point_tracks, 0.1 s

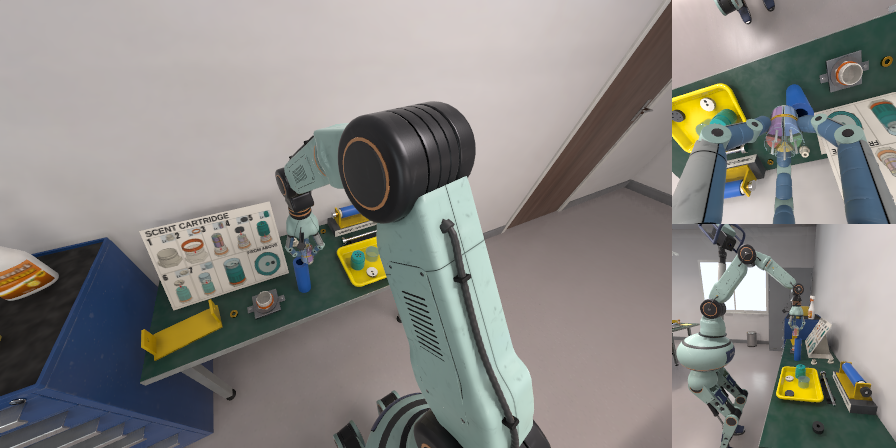R -93 79 704, 1 73 68, -91 -28 31, 36, tips 0 -25 146, 22 13 146, -23 13 146. Base. Camera 776, 0 -73 -68
0: (300.9, 220.0, 0.622)
1: (313.1, 251.0, 0.695)
2: (297.7, 245.4, 0.713)
3: (0.000, -0.025, 0.146)
4: (0.022, 0.013, 0.146)
5: (-0.023, 0.013, 0.146)
base: (0.000, 0.000, 0.000)

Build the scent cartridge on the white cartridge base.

0: (279.8, 221.6, 0.600)
1: (292.2, 252.9, 0.675)
2: (281.0, 248.5, 0.688)
3: (0.000, -0.014, 0.142)
4: (0.007, 0.004, 0.139)
5: (-0.008, 0.005, 0.139)
